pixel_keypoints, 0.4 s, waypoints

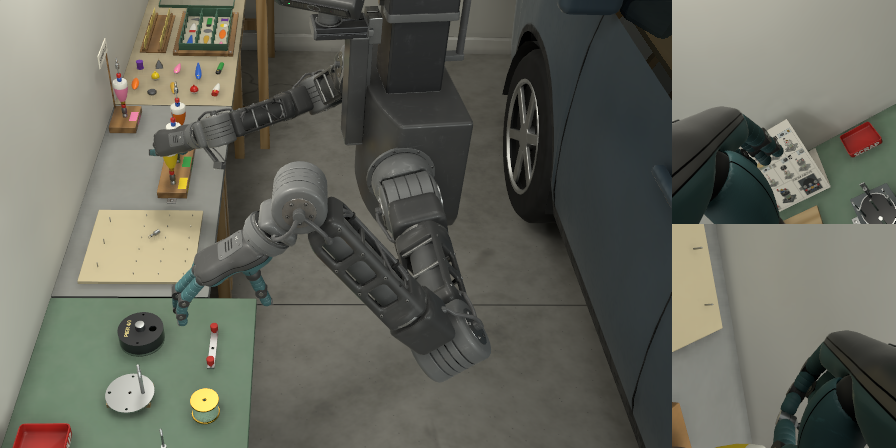R -433 -185 2063, -30 5 95, -95 13 -30, 0, tips 17 36 106, 18 56 108, 7 45 63, -10 43 56. L -158 112 1148, -4 76 65, 99 -7 14, 96, tips 15 12 123, 21 -106 124, 4 -106 125, -13 -107 122. Base. Camera 1389, 4 -76 -65

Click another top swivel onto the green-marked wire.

R351351531341334523334336522t502511494i503488492r500500500 L384522500 B500500500
